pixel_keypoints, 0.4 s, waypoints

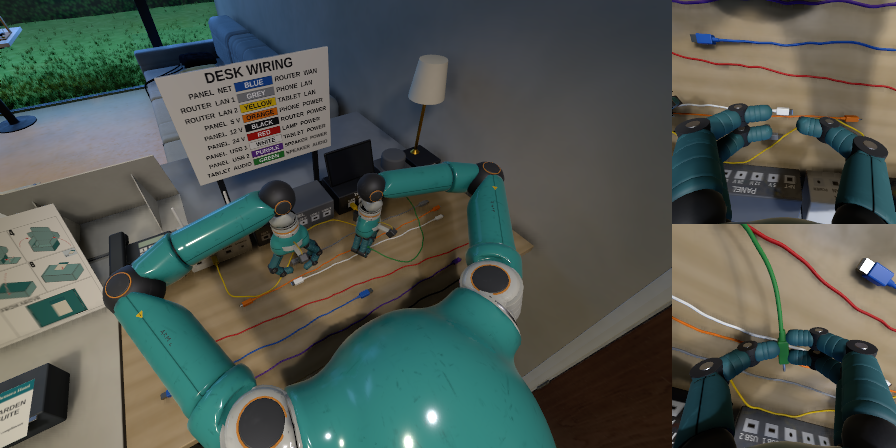R 91 75 899, 2 70 72, -55 61 -58, 6, tips 0 -13 129, 12 10 130, -12 10 130. L -95 113 758, 9 70 71, -87 40 -28, 23, tips 0 21 129, 12 -19 131, -12 -19 130. Base. Camera 754, -1 -69 -72

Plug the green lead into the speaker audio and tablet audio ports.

R540457522538499516535504523t500511494i500490495m500492495 L452518501453572499470558502t500500500i500500499m500500499
